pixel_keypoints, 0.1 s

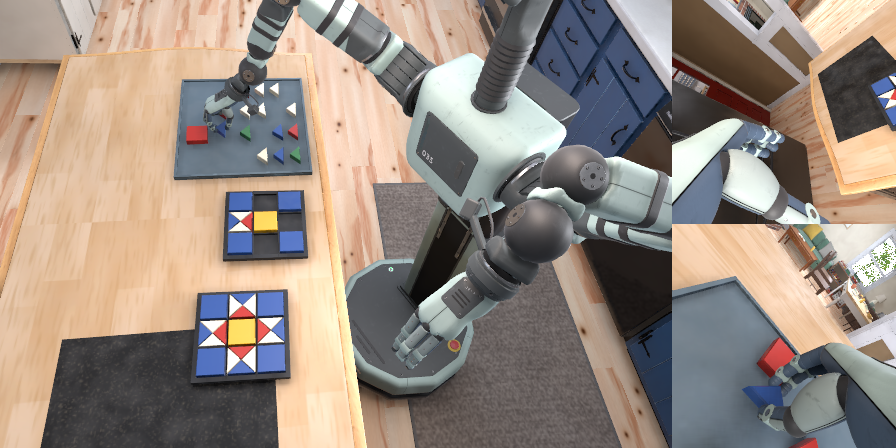R -315 -265 1336, -9 57 82, -99 4 -13, 18, tips 13 23 105, 20 53 106, 6 54 106, -9 34 51. L 123 141 655, -7 56 82, 82 -44 37, 81, tips 13 10 103, 18 -89 104, 3 -89 105, -11 -90 102. Base. Camera 1021, 8 -56 -82

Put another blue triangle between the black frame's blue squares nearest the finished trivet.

R380303485390356485381355487t501509498i499495498m500496498r500500499 L618589494619624495563682493 B500500500
